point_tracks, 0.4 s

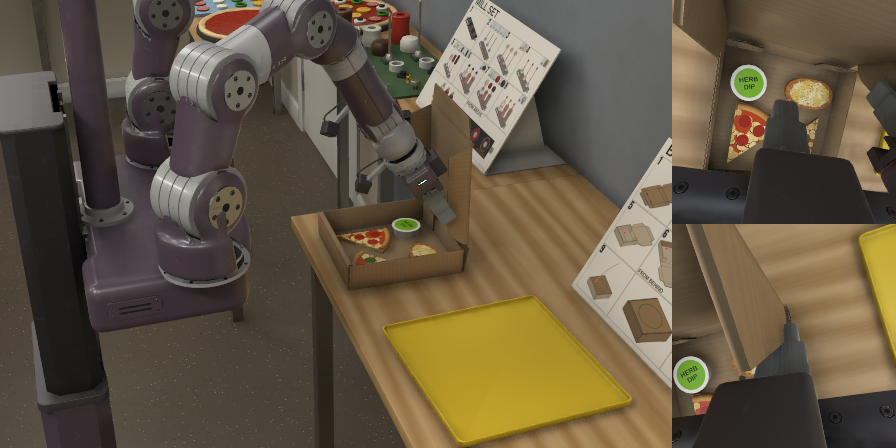R 188 -17 1742, 53 69 50, 20 47 -86, 3. L 115 -108 1824, 45 81 38, 28 28 -92, 0. Base. Camera 1896, -1 -87 -49
0: (409.9, 163.4, 1.682)
1: (442.1, 210.1, 1.752)
2: (445.9, 216.2, 1.732)
10: (369.5, 106.9, 1.778)
11: (400.4, 164.6, 1.815)
12: (396.7, 162.1, 1.834)
base: (0.000, 0.000, 0.000)

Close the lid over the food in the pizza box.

0: (410.8, 164.3, 1.683)
1: (442.5, 211.1, 1.754)
2: (446.6, 217.8, 1.732)
10: (375.5, 55.4, 1.726)
11: (405.6, 115.7, 1.769)
12: (401.6, 112.8, 1.787)
